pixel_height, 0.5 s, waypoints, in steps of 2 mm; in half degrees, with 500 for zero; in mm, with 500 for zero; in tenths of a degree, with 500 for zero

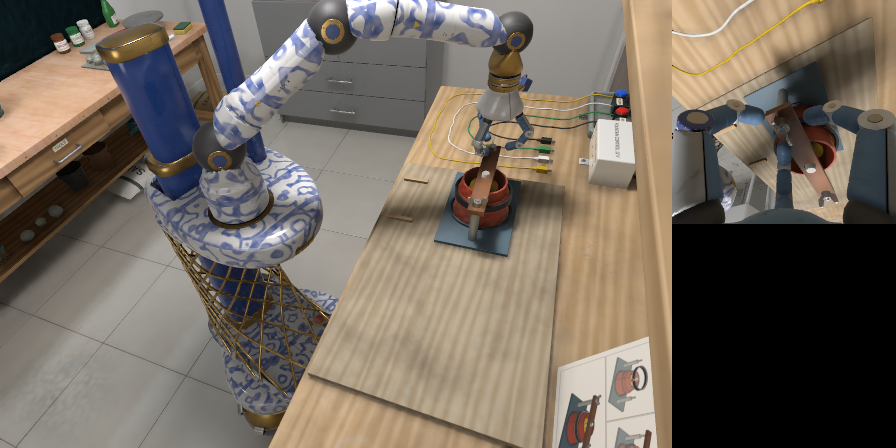R 281 600 809, 0 100 -1, 20 -1 -98, 47, tips 0 -32 133, 28 16 132, -27 16 132. Base. Camera 1572, -8 70 71, 99 12 0

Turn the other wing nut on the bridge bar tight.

R492147486501363501501t500500500i500500500m500499500 B500500500
